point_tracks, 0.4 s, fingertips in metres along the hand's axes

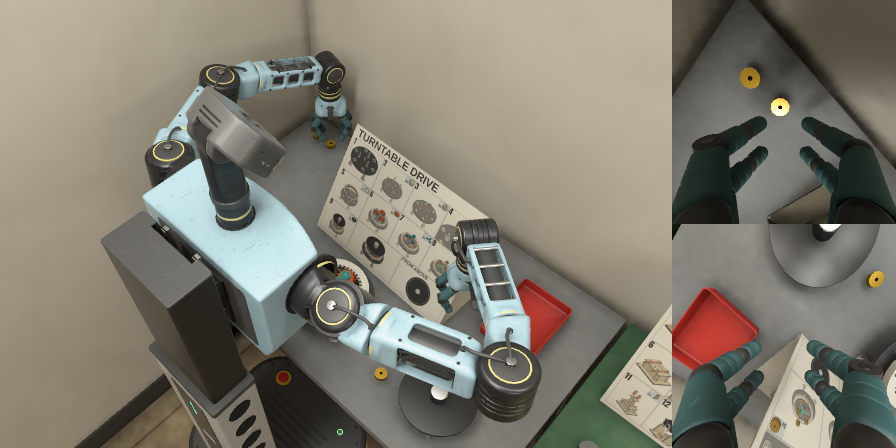R 268 160 1332, 4 62 79, -100 4 2, 46, tips 19 -31 131, 19 31 131, -19 31 131, -19 -31 131. L -11 -255 1765, 3 62 78, 100 -2 -3, 35, tips 18 26 131, 19 -26 131, -19 -26 131, -19 26 131. Base. Camera 1310, -4 -61 -79
0: (469.1, 266.8, 1.237)
1: (477.7, 298.2, 1.331)
2: (446.2, 299.3, 1.333)
3 thumb: (0.019, -0.031, 0.131)
4 index: (0.019, 0.031, 0.131)
5 middle: (-0.019, 0.031, 0.131)
6 ring: (-0.019, -0.031, 0.131)
10: (329.4, 98.4, 1.671)
11: (341.0, 131.5, 1.764)
12: (321.3, 131.9, 1.765)
13 thumb: (0.018, 0.026, 0.131)
14 index: (0.019, -0.026, 0.131)
15 middle: (-0.019, -0.026, 0.131)
16 ring: (-0.019, 0.026, 0.131)
base: (0.000, 0.000, 0.000)

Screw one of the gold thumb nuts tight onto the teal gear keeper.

0: (469.2, 266.9, 1.237)
1: (477.7, 298.3, 1.331)
2: (446.3, 299.4, 1.333)
10: (329.0, 105.8, 1.693)
11: (340.5, 137.7, 1.787)
12: (321.2, 138.2, 1.789)
